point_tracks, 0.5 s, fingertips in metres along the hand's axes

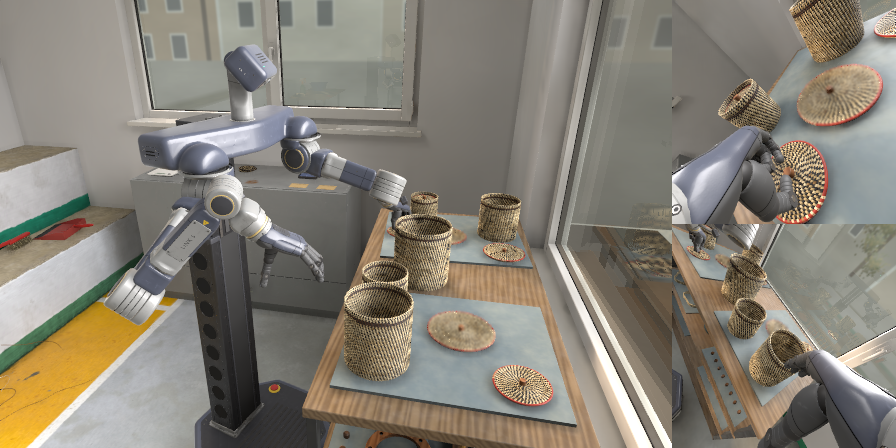R -99 115 990, 4 92 40, 96 -15 24, 96, tips 15 -12 123, 21 106 124, 4 106 125, -13 107 122, -28 104 102. L 259 18 1816, 6 90 42, -74 32 -59, 9, tips 17 -30 106, 18 -64 108, 6 -44 74, -10 -40 66, -21 -39 59. Base. Camera 752, -1 -92 -39
0: (284.8, 225.7, 0.942)
1: (262.7, 281.2, 0.976)
2: (315.4, 271.7, 1.004)
3 thumb: (0.015, -0.012, 0.123)
4 index: (0.021, 0.106, 0.124)
5 middle: (0.004, 0.106, 0.125)
6 ring: (-0.013, 0.107, 0.122)
7 little: (-0.028, 0.104, 0.102)
10: (400.4, 199.4, 1.765)
11: (397.8, 228.6, 1.808)
12: (402.6, 226.3, 1.824)
13 thumb: (0.017, -0.030, 0.106)
14 index: (0.018, -0.064, 0.108)
15 middle: (0.006, -0.044, 0.074)
16 ring: (-0.010, -0.040, 0.066)
17 little: (-0.021, -0.039, 0.059)
base: (0.000, 0.000, 0.000)

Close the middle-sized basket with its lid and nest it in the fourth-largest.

0: (284.6, 225.8, 0.942)
1: (262.5, 281.3, 0.976)
2: (315.2, 271.8, 1.004)
10: (400.2, 202.9, 1.771)
11: (398.4, 231.6, 1.815)
12: (401.8, 229.9, 1.828)
13 thumb: (0.017, -0.034, 0.106)
14 index: (0.019, -0.057, 0.108)
16 ring: (-0.011, -0.040, 0.066)
17 little: (-0.021, -0.038, 0.059)
